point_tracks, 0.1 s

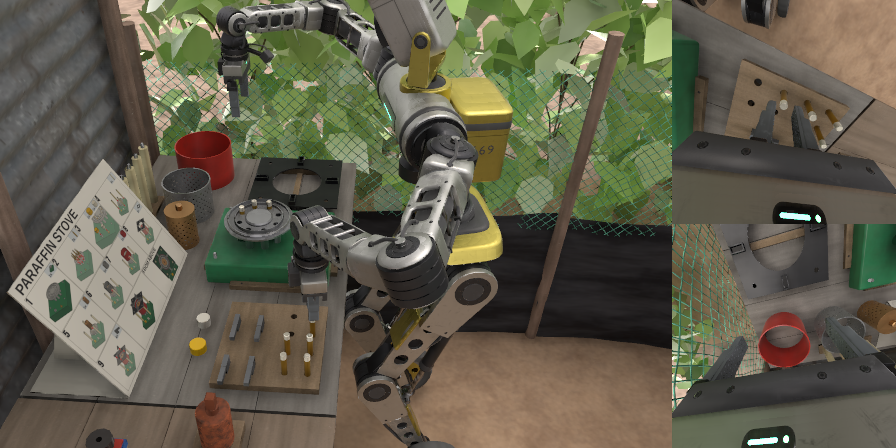R -248 -316 1591, -1 80 60, -7 60 -80, 110. L -46 168 1218, -1 80 61, 12 60 -79, 23. Base. Camera 947, 0 -80 -60
0: (235.0, 56.2, 1.518)
1: (243.9, 90.1, 1.642)
2: (234.4, 112.3, 1.539)
10: (310.8, 262.0, 1.145)
11: (312.8, 315.7, 1.201)
12: (310.9, 300.1, 1.235)
base: (0.000, 0.000, 0.000)

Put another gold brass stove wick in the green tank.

0: (234.9, 56.3, 1.518)
1: (243.8, 90.1, 1.642)
2: (234.3, 112.3, 1.539)
10: (310.2, 268.2, 1.155)
11: (312.3, 321.3, 1.211)
12: (310.3, 305.7, 1.245)
